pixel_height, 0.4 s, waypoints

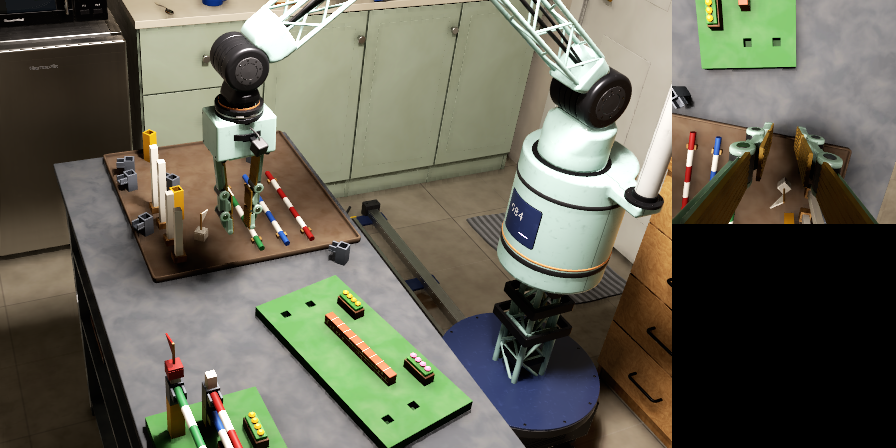R -114 960 1361, 1 100 0, -89 1 -46, 33. Base. Camera 1122, 5 58 82, 100 -9 0

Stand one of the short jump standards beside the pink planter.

R175188186500508502500 B500500500
